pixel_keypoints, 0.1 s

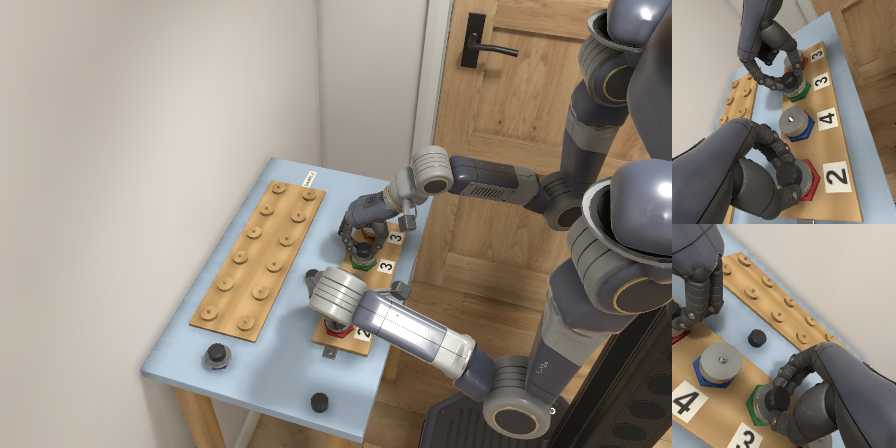R 57 46 1184, 1 70 71, -98 -14 16, 23, tips 14 28 124, 24 66 125, 6 65 124, -10 42 56, -21 41 51. L 5 166 1075, 0 70 71, 10 71 -70, 22, tips 16 -28 125, 24 -66 125, 6 -66 125, -10 -42 56, -22 -41 51. Base. Camera 935, 0 -70 -72

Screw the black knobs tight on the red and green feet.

R527471499532540498520530502t504510498i499495499m500497499r500500500l500500499 L501571501499642506504624496t498491497i499504499m500503499r500499499l501501500 B500500500
